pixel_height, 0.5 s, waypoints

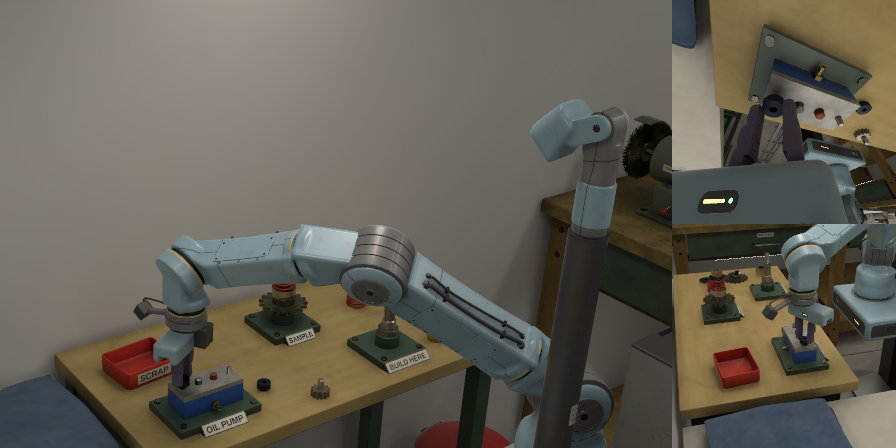R -196 941 1518, -1 100 -1, 32 1 95, 23. Base. Camera 1029, 2 40 92, 100 -6 0

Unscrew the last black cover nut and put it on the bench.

R177370088502370501477 B500500500
